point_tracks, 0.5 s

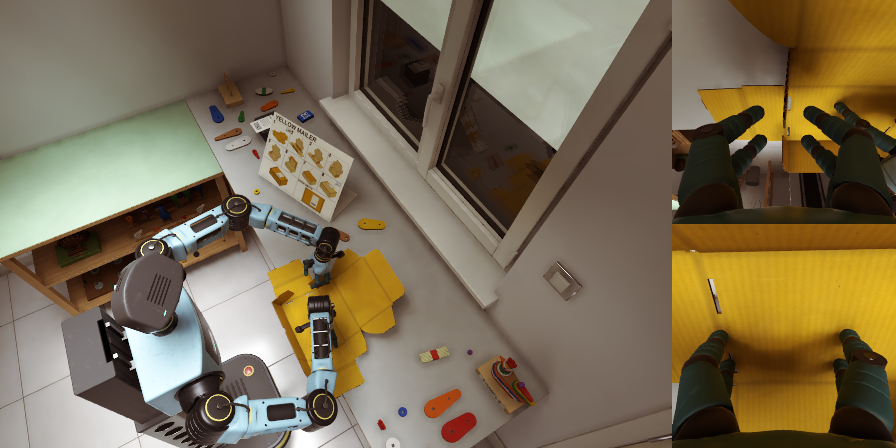R -47 376 1476, 2 55 83, -45 -74 50, 112, tips 19 -66 131, 19 66 131, -19 66 131, -19 -66 131. L -79 194 1509, -25 64 73, 44 74 -50, 40, tips 19 28 131, 19 -28 131, -19 -28 131, -19 28 131. Base. Camera 2197, 0 -56 -83
0: (320.0, 317.3, 1.376)
1: (330.0, 346.3, 1.443)
2: (313.7, 313.9, 1.509)
3: (0.019, -0.066, 0.131)
4: (0.019, 0.066, 0.131)
5: (-0.019, 0.066, 0.131)
6: (-0.019, -0.066, 0.131)
10: (320.5, 257.6, 1.422)
11: (316.7, 283.7, 1.494)
12: (309.8, 270.3, 1.524)
13: (0.019, 0.028, 0.131)
14: (0.019, -0.028, 0.131)
15: (-0.019, -0.028, 0.131)
16: (-0.019, 0.028, 0.131)
base: (0.000, 0.000, 0.000)

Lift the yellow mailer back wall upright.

0: (319.5, 319.4, 1.385)
1: (328.7, 346.8, 1.455)
2: (313.8, 317.2, 1.515)
3: (0.019, -0.059, 0.134)
4: (0.019, 0.053, 0.135)
5: (-0.019, 0.063, 0.132)
6: (-0.019, -0.062, 0.133)
10: (320.8, 257.7, 1.424)
11: (316.0, 282.0, 1.500)
12: (310.9, 272.1, 1.522)
13: (0.019, 0.018, 0.131)
14: (0.019, -0.020, 0.130)
